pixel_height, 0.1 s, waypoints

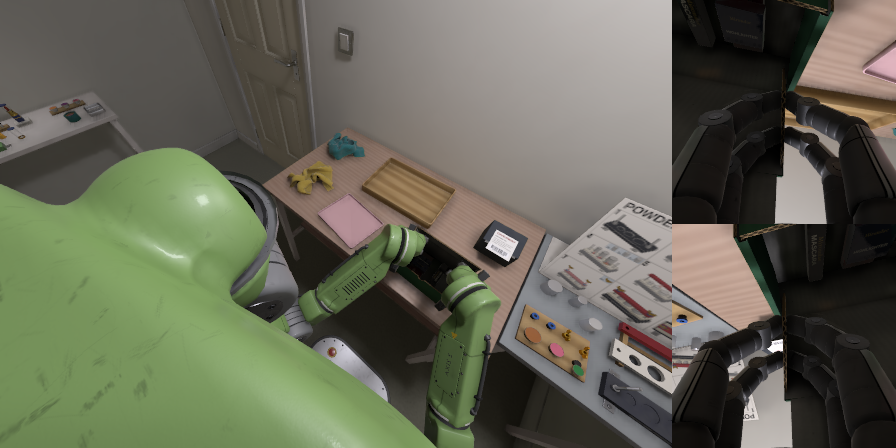R 369 610 228, 49 74 46, -59 -10 80, 0, tips 18 -5 145, 18 7 146, -18 7 146, -18 -5 145. L 239 610 355, 45 74 50, -81 10 58, 0, tips 18 5 145, 18 -7 146, -18 -7 146, -18 5 146. Base. Camera 759, 0 83 56, 100 0 0

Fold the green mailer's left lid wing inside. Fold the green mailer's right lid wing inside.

R461284127514491476501t500531478i500456464m500457464r500541466 L406244126524508486500t500468478i500544463m500545461r500457462 B500500500
